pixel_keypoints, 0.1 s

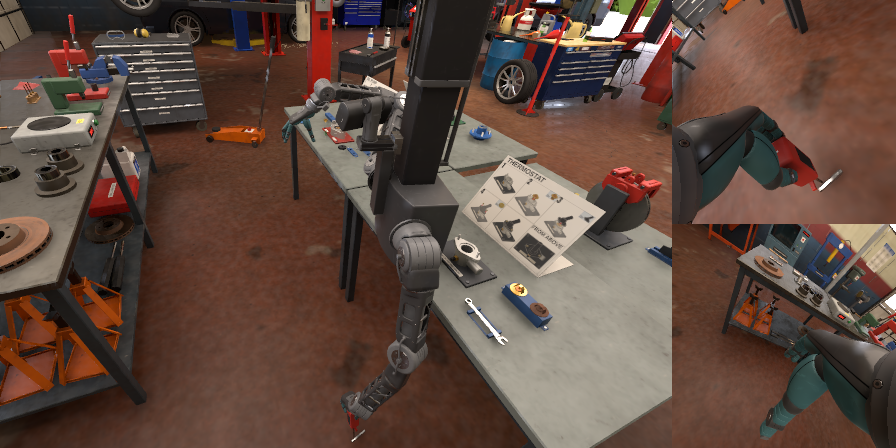R -154 -357 1346, -4 78 63, -99 5 -12, 96, tips 15 -12 123, 21 106 124, 4 106 125, -13 107 122. L 74 801 1360, 5 88 47, 44 40 -80, 36, tips 15 -21 124, 21 -71 125, 4 -72 125, -12 -65 122. Base. Camera 1670, 4 -78 -63

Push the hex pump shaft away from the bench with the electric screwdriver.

R462331500 L519758489522791493518778485t504461485i500525492m500514495r501499500 B500500500
